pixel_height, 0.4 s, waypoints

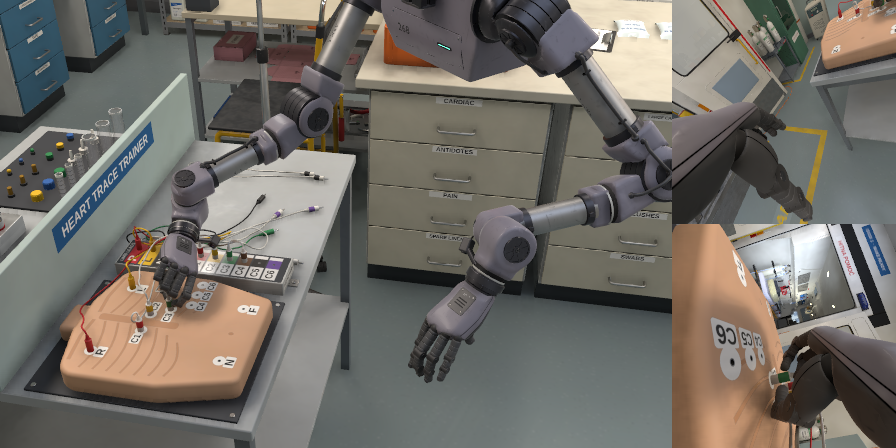R -344 974 1165, -44 72 -54, 43 -36 -83, 10, tips 16 29 108, 22 64 110, 5 43 75, -11 40 67, -27 38 59. L 178 904 950, 0 100 0, 83 0 56, 96, tips 15 12 123, 26 -105 124, 5 -106 125, -16 -106 122, -40 -102 103. Base. Camera 1044, 0 56 83, 100 1 0

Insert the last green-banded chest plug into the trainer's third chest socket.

R180289090513497512502t500499500i500501500m500501501r500500500l500500500 L443351140500500500500 B500500500
